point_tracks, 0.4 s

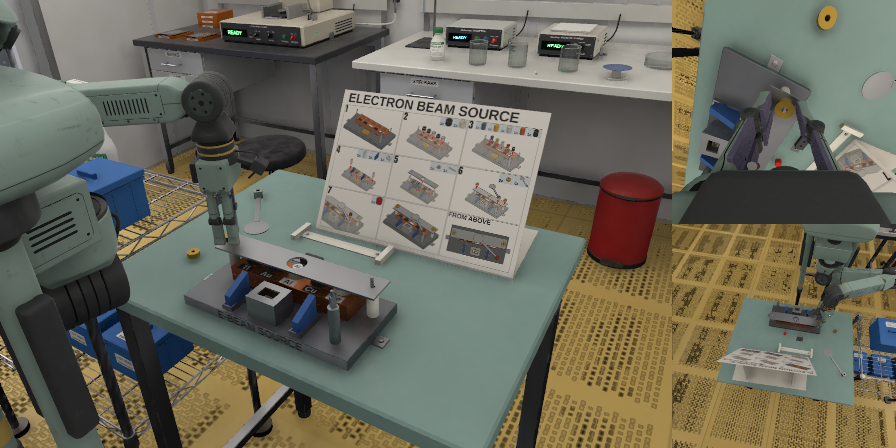R -194 10 1019, 5 87 48, 11 -49 87, 31. Base. Camera 595, -5 -87 -49
0: (218.5, 167.7, 0.961)
1: (224.5, 235.7, 0.997)
2: (232.3, 221.7, 1.041)
base: (0.000, 0.000, 0.000)

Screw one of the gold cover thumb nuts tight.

0: (218.1, 167.3, 0.960)
1: (236.5, 232.7, 1.002)
2: (220.3, 223.6, 1.035)
